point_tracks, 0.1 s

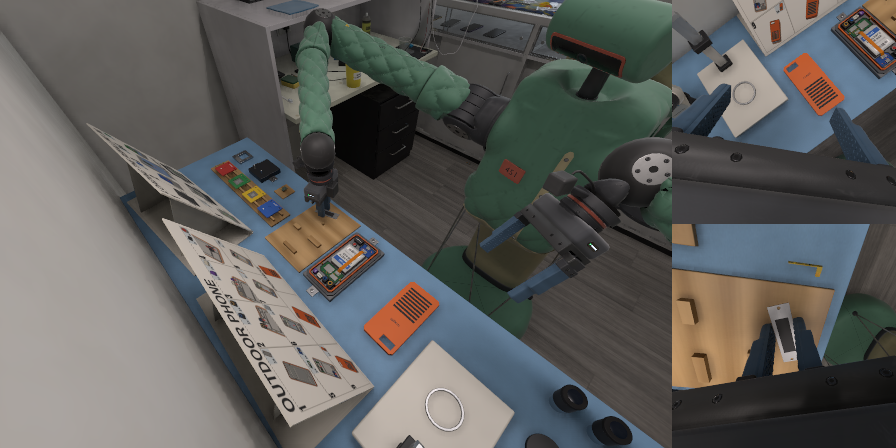R -36 -43 897, 4 66 75, 46 -68 57, 22. L 266 68 480, -62 64 45, 7 -53 85, 110. Base. Camera 1483, -4 -66 -75
0: (319.9, 177.6, 0.807)
1: (319.6, 213.2, 0.885)
2: (326.3, 204.1, 0.909)
10: (575.4, 216.6, 0.426)
11: (486.9, 242.0, 0.535)
12: (520.2, 295.3, 0.424)
base: (0.000, 0.000, 0.000)

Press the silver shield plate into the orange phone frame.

0: (319.9, 177.8, 0.806)
1: (319.9, 213.1, 0.886)
2: (326.2, 204.5, 0.908)
10: (575.3, 216.5, 0.426)
11: (486.8, 241.8, 0.535)
12: (520.1, 295.1, 0.425)
